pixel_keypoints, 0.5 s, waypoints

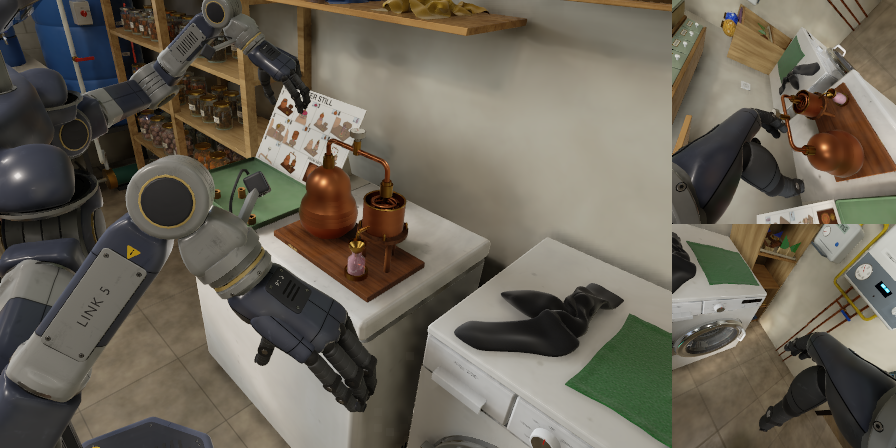R -26 156 497, 1 83 55, 96 15 -25, 96, tips 15 -12 123, 21 106 124, 4 106 125, -13 107 122, -28 104 102. L -115 -283 1071, 21 64 74, -82 -29 49, 73, tips 15 -2 125, 24 -91 126, 6 -90 126, -10 -40 66, -22 -39 60. Base. Camera 712, 2 -85 -53

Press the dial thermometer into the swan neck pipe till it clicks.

R470588500 L427248504428313504459323504t500501500i500500500m500500500r500500500l500500500 B500500500
